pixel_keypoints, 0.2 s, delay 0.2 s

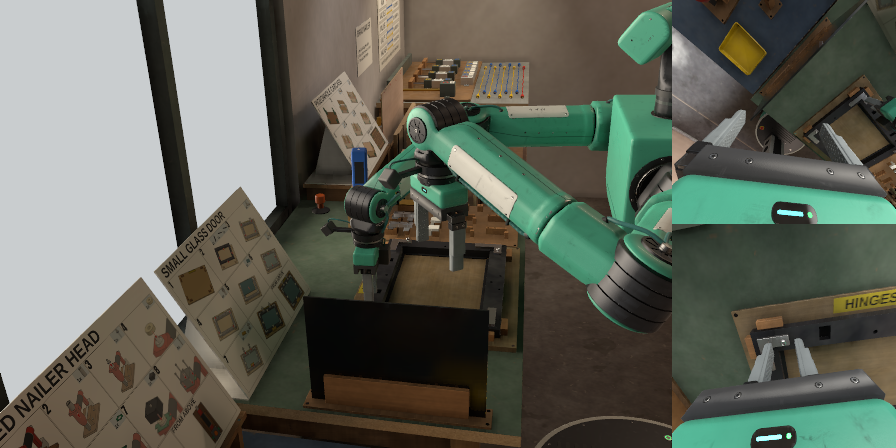R 76 149 1538, 6 91 41, 21 -41 89, 32. L 168 39 1153, 7 91 41, -33 -36 87, 110. Base. Camera 821, -6 -91 -41

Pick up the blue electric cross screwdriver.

R530481500532566495532546504 L600432500584512500620558500 B500500500
